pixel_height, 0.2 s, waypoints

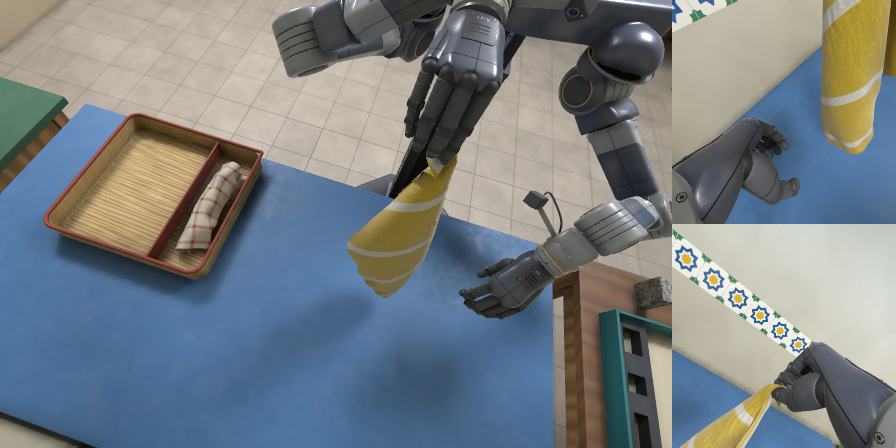R 151 286 244, -15 87 -48, -27 -50 -82, 0, tips 17 37 125, 21 51 126, 5 46 125, -13 47 122, -27 49 109. L 335 609 180, -18 97 17, 69 0 73, 44, tips 15 -17 124, 21 -76 126, 4 -76 125, -12 -77 122, -27 -79 109. Base. Camera 817, 8 89 44, 100 -9 0

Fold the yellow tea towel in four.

R442149531t500519493i499489496m500497499r500500500l500500500 L474283208500500500501t500500500i500500500m500500500r500501500l500500500 B500500500
